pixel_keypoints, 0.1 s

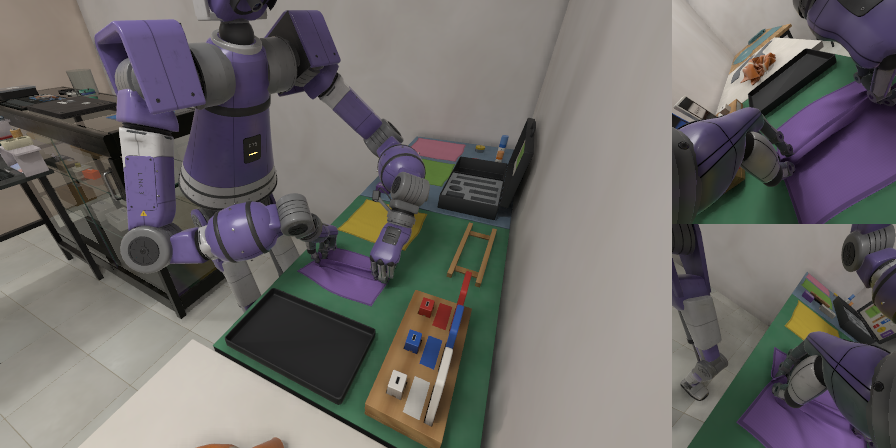R -41 89 839, 3 83 55, 50 -49 71, 0, tips 20 38 123, 23 57 124, 7 46 125, -10 43 56. L 109 129 768, 2 83 55, 50 -48 72, 0, tips 17 -35 123, 26 -47 124, 3 -44 123, -10 -43 56. Base. Camera 1351, -2 -83 -55

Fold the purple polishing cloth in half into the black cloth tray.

R481491500481553497486543504t497514495i500497499m498492495r500499500 L547517498t501485495i495508496m502506497r500500500 B500500500
